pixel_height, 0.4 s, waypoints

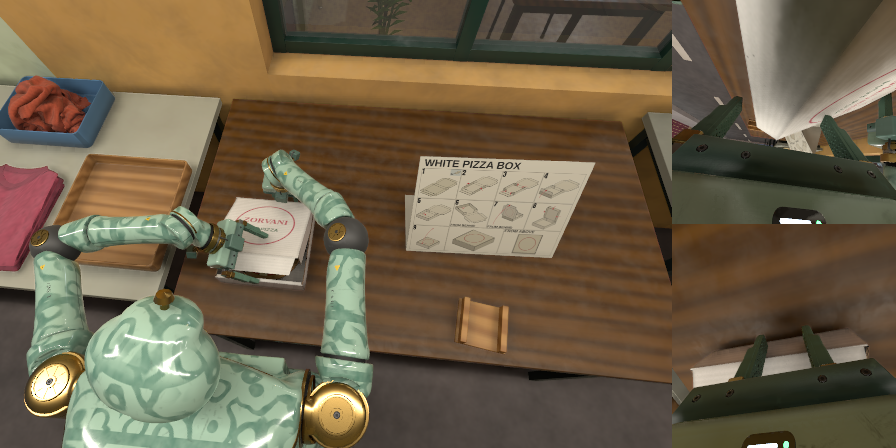R -181 950 543, -9 99 15, 99 10 -12, 49. L -222 842 310, 61 79 -4, 11 -4 99, 110. Base. Camera 997, -3 90 43, 100 3 0

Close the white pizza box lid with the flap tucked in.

R285200043500500500500 L259257145499500500499 B500500500
